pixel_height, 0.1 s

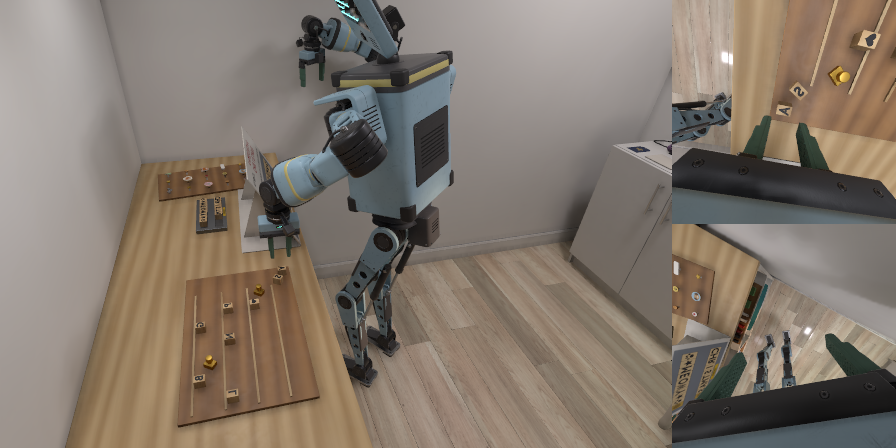R -86 493 1794, 0 100 0, 59 0 81, 110. L -145 765 985, 0 100 -1, -98 0 -22, 36. Base. Camera 849, 1 56 83, 100 -2 0

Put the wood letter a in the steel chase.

R312080357 L280258063 B500500500
